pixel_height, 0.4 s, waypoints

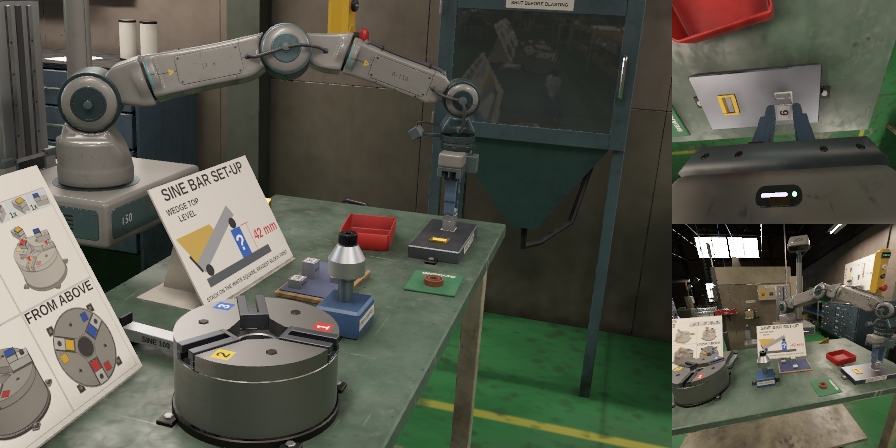R 252 447 1604, -1 100 0, 33 0 94, 23. Base. Camera 519, 1 29 96, 100 -4 0

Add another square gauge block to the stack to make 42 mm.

R450206072500500500522 B500500500
